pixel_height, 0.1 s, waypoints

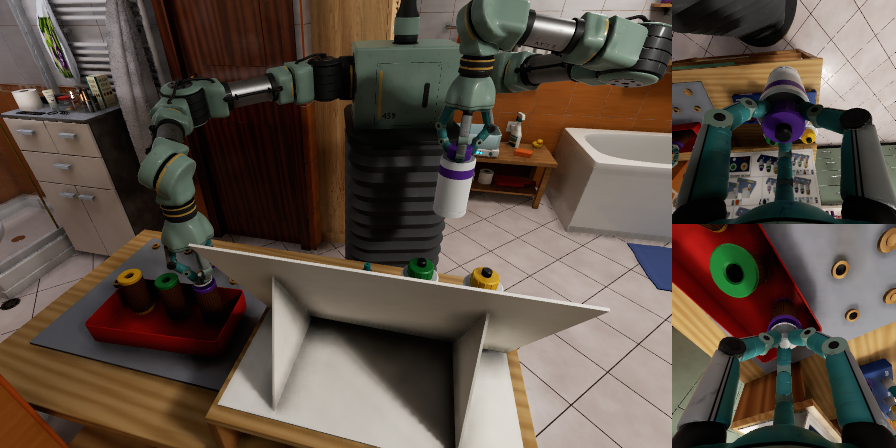R -295 483 545, 0 100 1, 96 0 27, 10, tips 0 -12 146, 12 7 146, -11 6 146. L 257 274 688, 0 100 1, 98 0 20, 38, tips 0 26 144, 23 -12 145, -26 -13 145. Base. Camera 626, -1 55 83, 100 2 0

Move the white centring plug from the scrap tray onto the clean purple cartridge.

R196261168499501500490t500515492i480489487m520488487 L459149353500500500486t499475488i465516477m544521465 B500500500
